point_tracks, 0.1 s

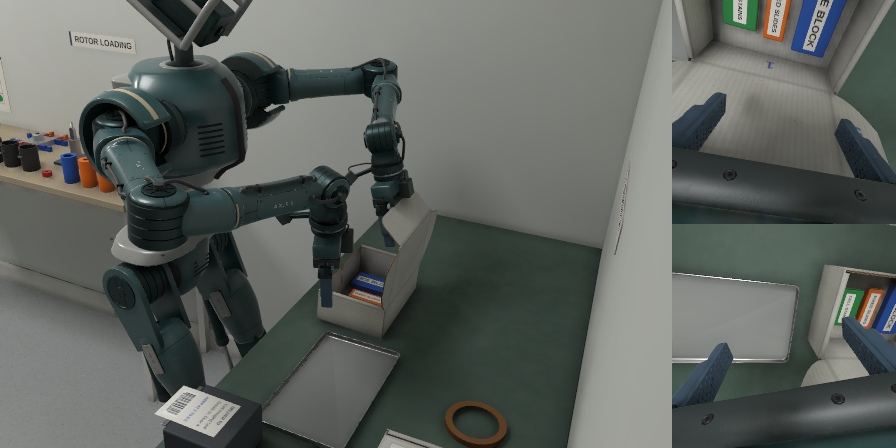R -12 107 1198, 1 81 58, 8 -58 81, 110. L 137 13 1367, 20 92 33, 42 -38 82, 110. Base. Camera 1592, 3 -90 -44
0: (327.5, 227.9, 1.128)
1: (325.5, 301.9, 1.145)
2: (331.7, 257.6, 1.251)
10: (388.2, 176.8, 1.328)
11: (407.5, 217.7, 1.421)
12: (387.6, 241.1, 1.314)
base: (0.000, 0.000, 0.000)

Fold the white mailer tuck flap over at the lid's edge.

0: (323.8, 230.7, 1.106)
1: (317.6, 305.3, 1.127)
2: (334.8, 259.6, 1.228)
10: (380.6, 187.8, 1.347)
11: (402.3, 227.1, 1.437)
12: (382.3, 251.2, 1.331)
